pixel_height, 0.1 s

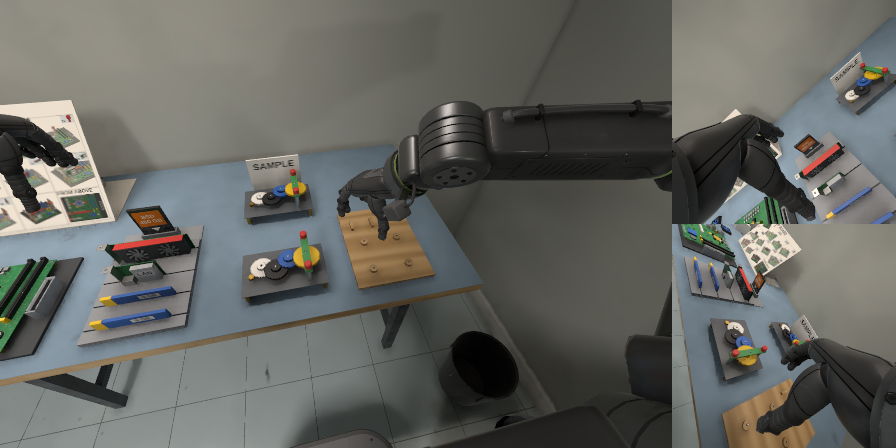R 45 330 312, 0 100 0, -72 0 70, 70, tips 12 -2 104, 20 80 105, 5 80 106, -8 34 56, -18 33 50. L -391 230 294, 0 100 0, 21 0 -98, 81, tips 13 10 103, 18 -89 104, 3 -90 105, -11 -90 102, -24 -88 86. Base. Head -12 47. Camera 532, 0 73 68, 100 0 0

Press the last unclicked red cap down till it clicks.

done
